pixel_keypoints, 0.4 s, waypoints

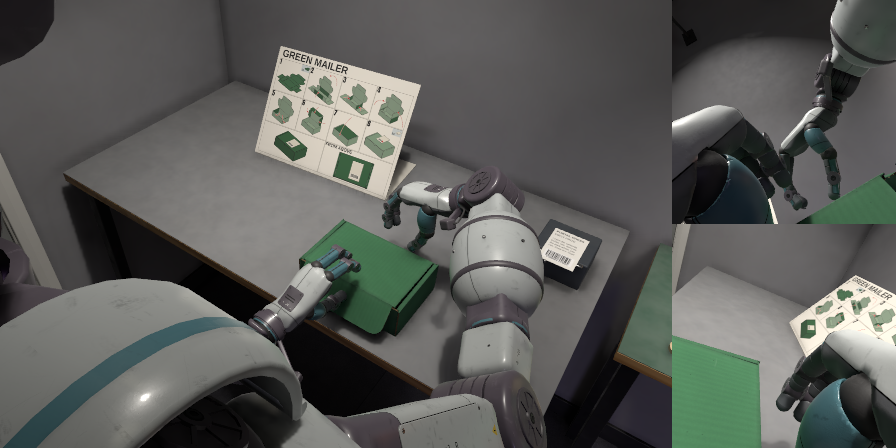R 143 18 1192, -26 65 71, -56 -70 44, 50, tips 19 23 153, 30 94 155, 6 94 154. L 16 113 1085, 58 -8 81, -32 89 31, 47, tips 22 -26 153, 30 -93 155, 6 -93 154. Base. Camera 900, 2 -75 -66

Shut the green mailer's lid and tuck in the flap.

R585460504575536503553497505t508493501 L471593500504600501515552498t499501501 B500500500
